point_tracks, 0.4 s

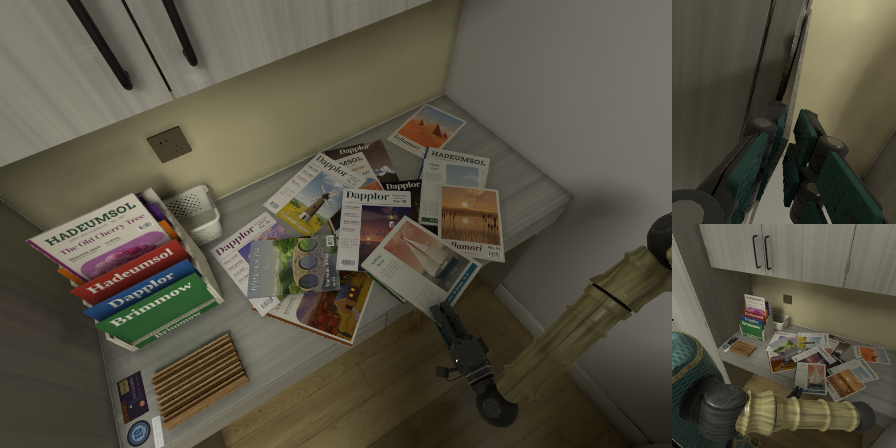R 266 222 910, -38 -76 53, -7 -55 -83, 11. Base. Camera 909, -7 -56 -83
0: (467.0, 355.9, 0.846)
1: (438.9, 312.8, 0.923)
2: (441.0, 308.5, 0.897)
base: (0.000, 0.000, 0.000)

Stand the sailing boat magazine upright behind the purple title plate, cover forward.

0: (466.8, 356.2, 0.847)
1: (439.0, 312.3, 0.919)
2: (440.4, 309.5, 0.902)
